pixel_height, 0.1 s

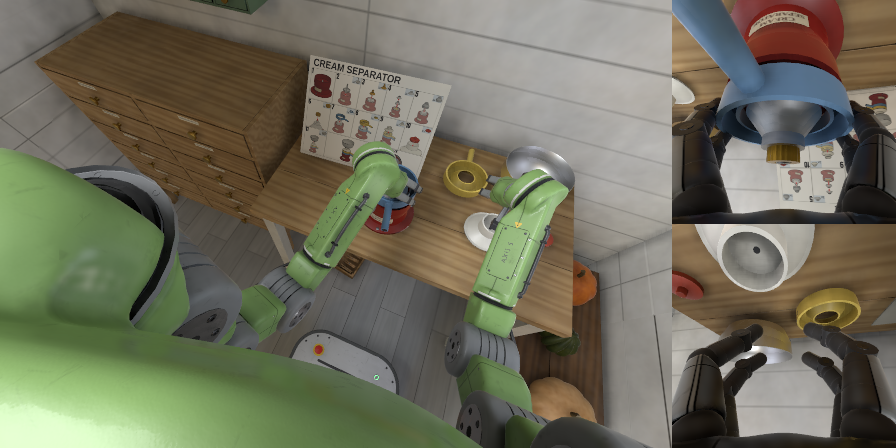R 449 603 422, 35 76 55, -85 0 53, 42, tips 19 -29 146, 18 29 147, -18 28 146, -18 -29 146. L 154 600 451, 32 82 47, -83 1 56, 122, tips 19 70 147, 18 -68 147, -18 -68 147, -18 70 146. Base. Camera 736, 0 88 48, 100 0 0

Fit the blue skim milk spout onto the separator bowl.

R502193133500500500501t500499500i500500500m500500500r500500500 L391187124500500500485t499478504i501536503m501538503r501455503 B500500500
